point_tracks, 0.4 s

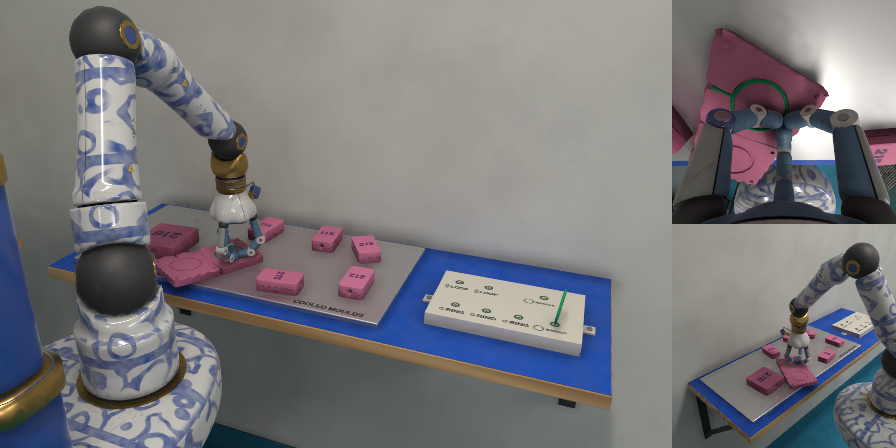R -205 70 1267, 0 92 39, 62 30 -73, 3, tips 0 -10 132, 8 5 132, -8 5 133. Base. Camera 584, 0 -92 -40
0: (231.6, 202.7, 1.220)
1: (232.9, 255.1, 1.275)
2: (238.4, 258.9, 1.258)
3: (0.000, -0.010, 0.132)
4: (0.008, 0.005, 0.132)
5: (-0.008, 0.005, 0.133)
base: (0.000, 0.000, 0.000)

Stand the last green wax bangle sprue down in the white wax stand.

0: (231.1, 196.5, 1.214)
1: (232.7, 249.7, 1.267)
2: (237.6, 253.0, 1.253)
3: (0.000, -0.006, 0.131)
4: (0.004, 0.002, 0.129)
5: (-0.004, 0.002, 0.130)
